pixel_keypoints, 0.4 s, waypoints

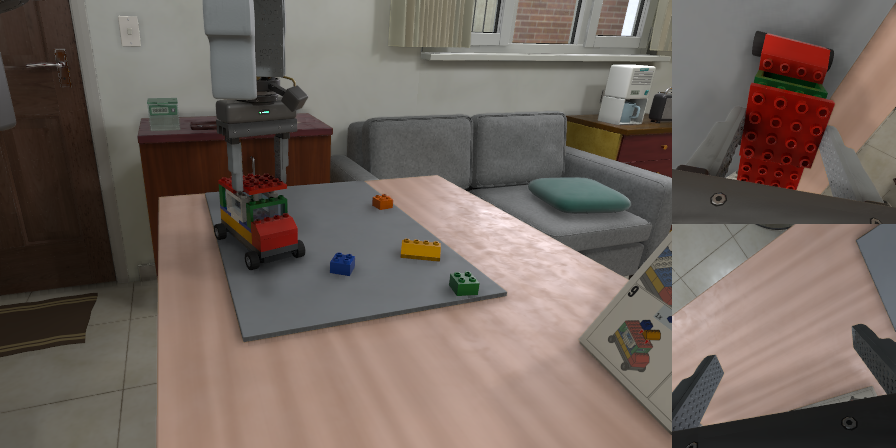R -48 -96 287, -2 92 38, 2 -38 92, 110. L -119 -70 744, -3 93 38, -83 19 -52, 63. Base. Camera 1184, 2 -92 -38

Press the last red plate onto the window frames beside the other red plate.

R411063501 L420317501401438506443428497 B500500500
